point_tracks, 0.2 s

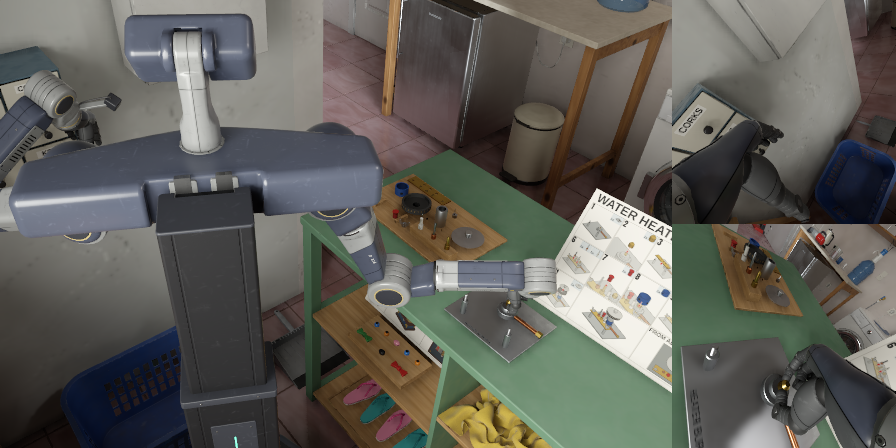R 408 192 1464, -2 77 63, 19 -62 76, 3, tips 18 33 107, 18 60 109, 7 43 74, -10 40 66, -21 39 59. L -534 -151 1369, -2 77 63, 17 63 -76, 96, tips 15 12 123, 21 -106 124, 4 -106 125, -13 -107 122, -28 -102 104. Base. Camera 1102, 2 -77 -64
0: (519.7, 267.9, 1.388)
1: (509.3, 308.8, 1.455)
2: (509.1, 301.6, 1.473)
3: (0.018, 0.033, 0.107)
4: (0.018, 0.060, 0.109)
5: (0.007, 0.043, 0.074)
6: (-0.010, 0.040, 0.066)
7: (-0.021, 0.039, 0.059)
10: (78.1, 105.0, 1.293)
11: (88.0, 168.7, 1.325)
12: (94.4, 140.0, 1.413)
13: (0.015, 0.012, 0.123)
14: (0.021, -0.106, 0.124)
15: (0.004, -0.106, 0.125)
16: (-0.013, -0.107, 0.122)
17: (-0.028, -0.102, 0.104)
base: (0.000, 0.000, 0.000)

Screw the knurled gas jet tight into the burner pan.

0: (520.3, 267.8, 1.388)
1: (509.1, 308.4, 1.456)
2: (509.5, 301.8, 1.472)
3: (0.018, 0.034, 0.104)
4: (0.018, 0.056, 0.106)
5: (0.007, 0.043, 0.072)
6: (-0.010, 0.040, 0.064)
7: (-0.021, 0.040, 0.058)
10: (78.1, 105.0, 1.293)
11: (88.1, 168.7, 1.325)
12: (94.5, 140.0, 1.413)
17: (-0.028, -0.104, 0.102)
